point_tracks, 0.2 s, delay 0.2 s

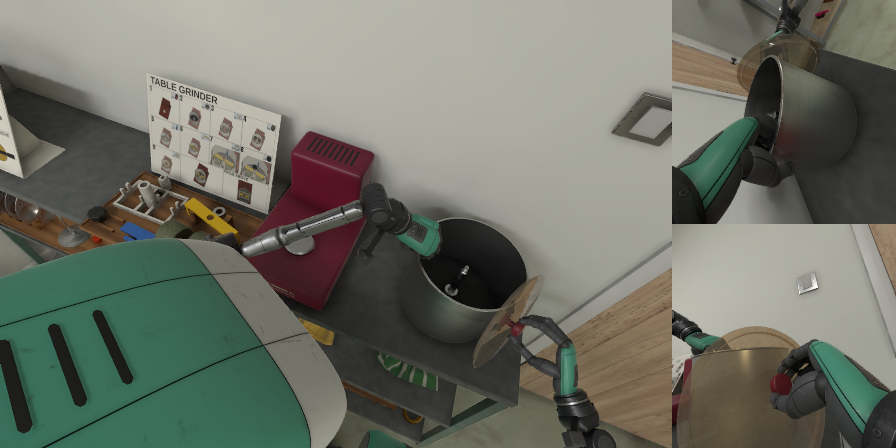R 397 229 758, -62 -47 63, 44 -87 -22, 28, tips 15 24 125, 21 67 126, 4 68 125, -12 64 122, -28 65 109. L 191 60 831, 14 23 96, -89 -39 23, 6, tips 15 -36 124, 21 -57 126, 4 -57 126, -12 -58 122, -28 -60 109. Base. Camera 833, 8 -62 -78
0: (578.9, 370.4, 0.683)
1: (513.7, 338.6, 0.764)
2: (526.1, 320.5, 0.753)
3: (0.015, 0.024, 0.125)
4: (0.021, 0.067, 0.126)
5: (0.004, 0.068, 0.125)
6: (-0.012, 0.064, 0.122)
7: (-0.028, 0.065, 0.109)
10: (420.6, 239.2, 0.715)
11: (410.8, 246.4, 0.834)
12: (421.3, 250.9, 0.828)
13: (0.015, -0.036, 0.124)
14: (0.021, -0.057, 0.126)
15: (0.004, -0.057, 0.126)
16: (-0.012, -0.058, 0.122)
17: (-0.028, -0.060, 0.109)
base: (0.000, 0.000, 0.000)

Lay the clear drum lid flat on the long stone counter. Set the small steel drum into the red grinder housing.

0: (578.9, 370.3, 0.683)
1: (515.9, 335.4, 0.762)
2: (523.9, 323.6, 0.755)
3: (0.020, 0.066, 0.106)
4: (0.020, 0.043, 0.117)
5: (0.004, 0.053, 0.120)
6: (-0.012, 0.061, 0.122)
7: (-0.028, 0.063, 0.109)
10: (420.7, 239.1, 0.715)
11: (412.0, 246.9, 0.833)
12: (420.1, 250.4, 0.828)
13: (0.016, -0.045, 0.123)
14: (0.021, -0.048, 0.124)
15: (0.004, -0.051, 0.126)
16: (-0.012, -0.049, 0.121)
17: (-0.028, -0.050, 0.109)
